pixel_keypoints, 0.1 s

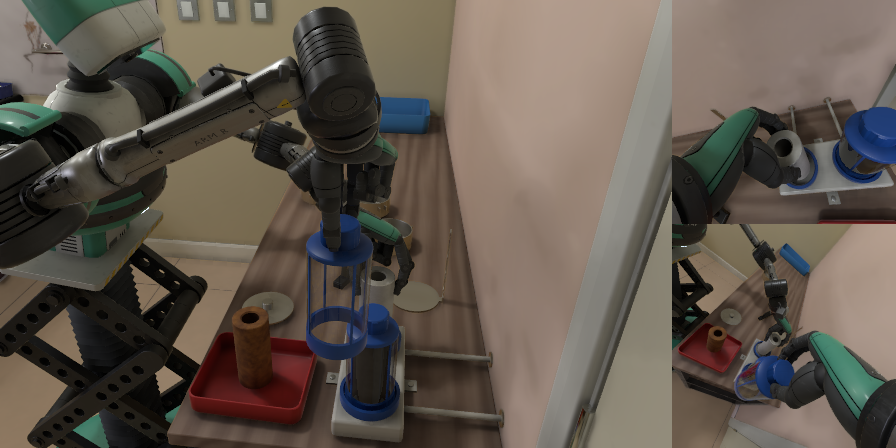R 3 3 569, -1 88 48, 20 -47 86, 34, tips 16 22 124, 24 71 125, 6 72 126, -10 43 56, -22 42 50. L 72 101 856, 2 98 17, -99 4 -12, 47, tips 16 -11 125, 25 -72 125, 6 -74 124, -10 -43 55, -22 -42 51. Base. Camera 656, 0 -88 -48

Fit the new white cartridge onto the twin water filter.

R504343500499517511506491489t501528491i498487496m500485495r500499500l501500500 L542491506526600508557597506t504454486i496525492m499522492r500500500l501501501 B500500500
